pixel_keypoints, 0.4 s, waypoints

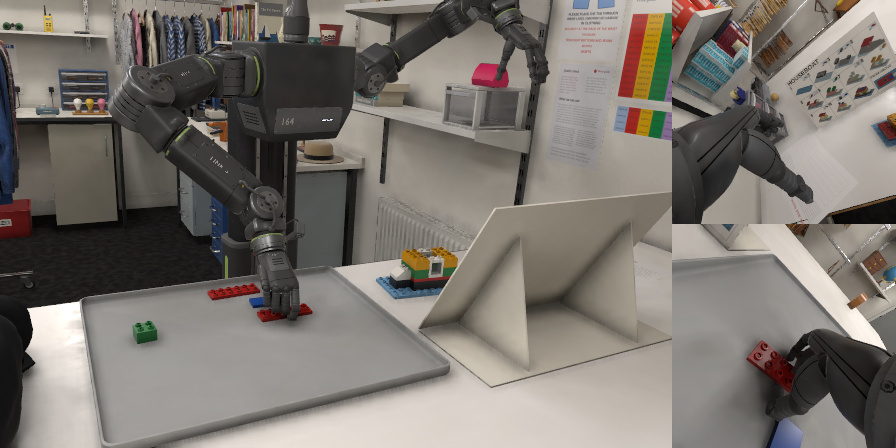R -93 166 1046, -5 96 29, 44 28 -85, 24, tips 13 14 90, 13 65 91, 5 36 63, -8 34 55, -18 33 51. L 401 -324 1282, -5 96 29, -59 -26 76, 81, tips 13 10 103, 18 -89 104, 3 -89 105, -11 -90 102, -24 -88 86. Base. Camera 471, 5 -95 -29

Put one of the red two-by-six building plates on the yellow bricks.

R449544501444631499451644503t501503500i500497501m500500500l500500500 L686196500 B500500500
